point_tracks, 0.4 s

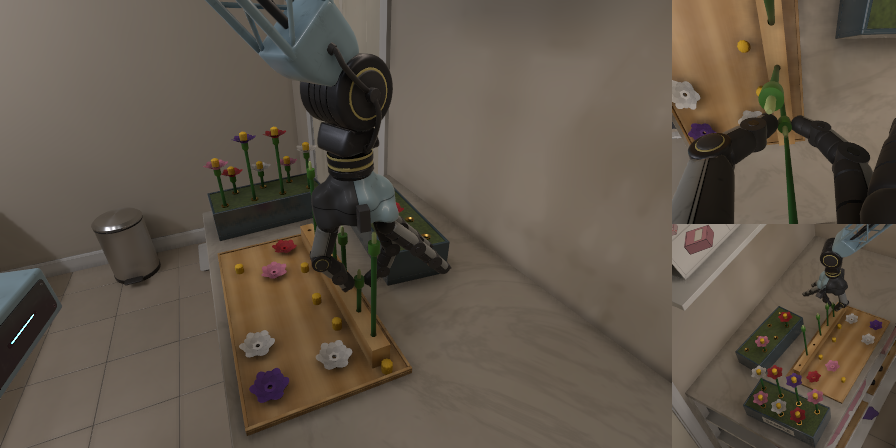R 35 81 561, 9 85 52, 98 -17 12, 14, tips 0 -19 176, 30 123 158, 0 18 178, -30 125 157. Camera 479, -5 -86 -51
0: (352.6, 207.6, 0.498)
1: (346.6, 276.8, 0.558)
2: (367.8, 272.7, 0.563)
3: (0.000, -0.019, 0.176)
4: (0.030, 0.123, 0.158)
5: (0.000, 0.018, 0.178)
6: (-0.030, 0.125, 0.157)

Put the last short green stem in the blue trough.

0: (352.6, 204.7, 0.496)
1: (351.0, 273.6, 0.557)
2: (363.5, 271.2, 0.560)
3: (0.000, -0.008, 0.171)
4: (0.030, 0.118, 0.163)
5: (0.000, -0.001, 0.170)
6: (-0.030, 0.118, 0.163)
